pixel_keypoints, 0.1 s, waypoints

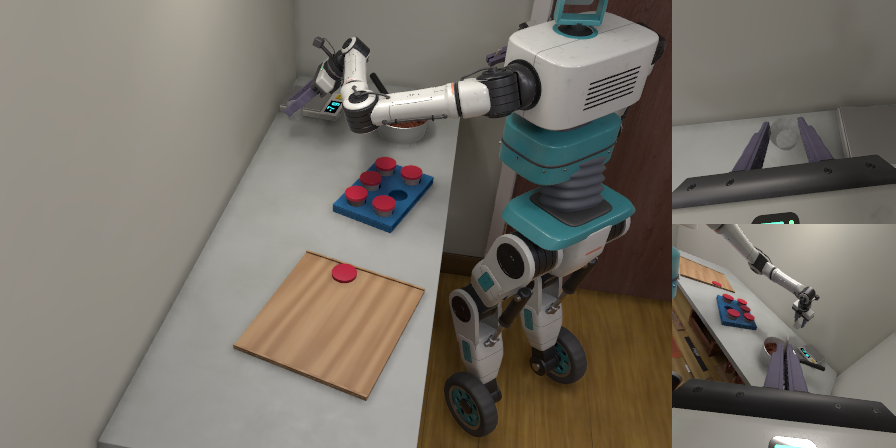R 449 -474 1968, -92 37 -9, -37 -84 40, 3. L -128 -342 1976, -70 48 53, 16 -62 77, 51. Base. Camera 1091, 1 -78 -63

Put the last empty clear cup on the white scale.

R691233500654257501653252499 L487278515464303517457317521 B500500500
